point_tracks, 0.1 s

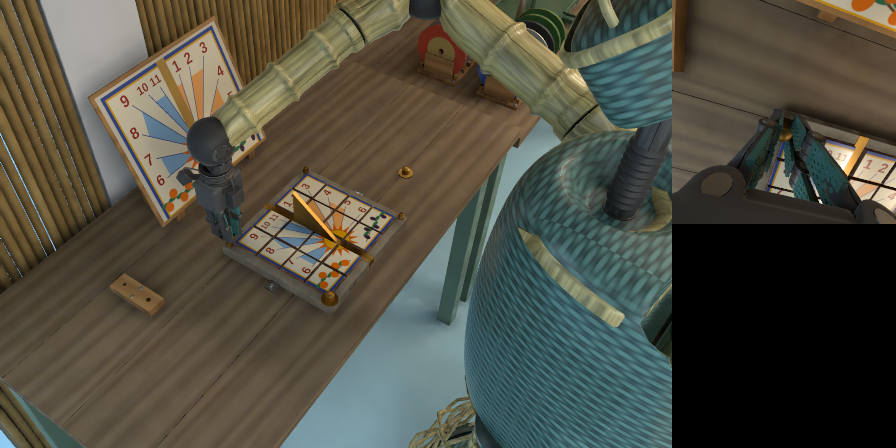R -224 8 1364, 0 67 74, 56 -61 56, 13. Base. Camera 1095, 0 -67 -74
0: (218.0, 184.8, 1.275)
1: (219.9, 232.0, 1.355)
2: (230.6, 221.9, 1.373)
base: (0.000, 0.000, 0.000)

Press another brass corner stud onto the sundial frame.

0: (218.8, 187.2, 1.281)
1: (222.8, 231.9, 1.365)
2: (229.2, 225.9, 1.376)
